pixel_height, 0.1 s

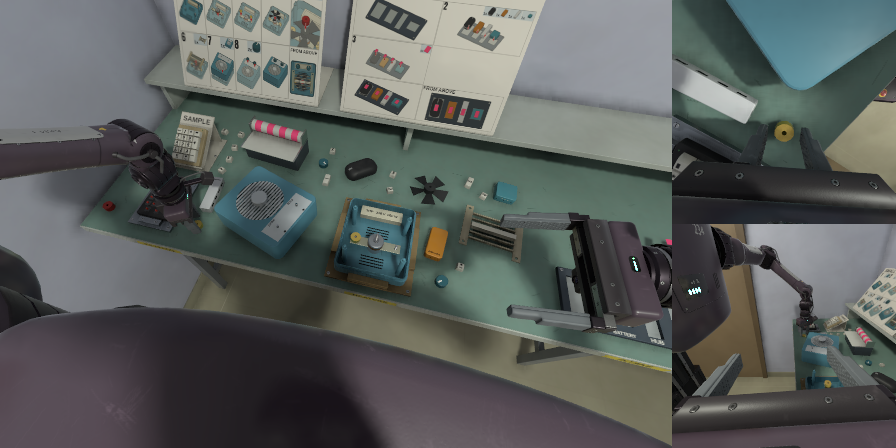R 224 339 141, -96 21 19, 19 -4 98, 110. L -377 674 399, 0 100 -1, 28 -1 -96, 42. Base. Camera 702, 0 86 50, 100 0 0

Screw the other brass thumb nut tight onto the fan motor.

R515262363500500500500 L196223018500500500500 B500500500
